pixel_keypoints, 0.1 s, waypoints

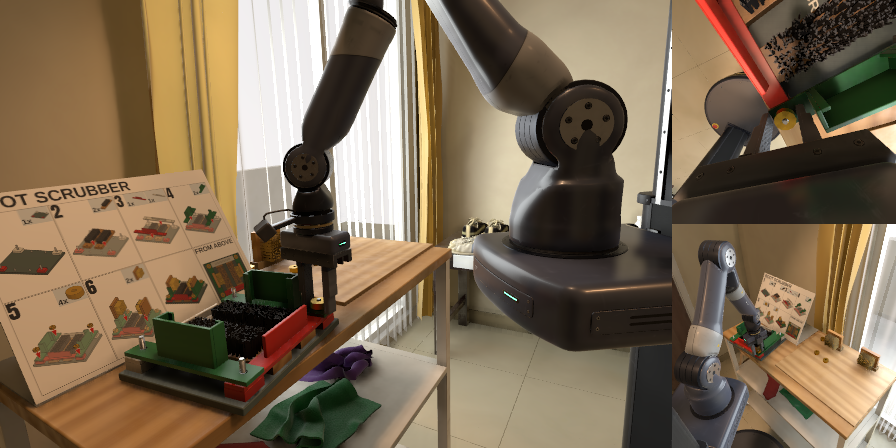R -28 129 684, 6 98 20, -78 -8 61, 36. Base. Camera 314, -6 -98 -20

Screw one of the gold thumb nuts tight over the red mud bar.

R477509502497620504469613496 B500500500
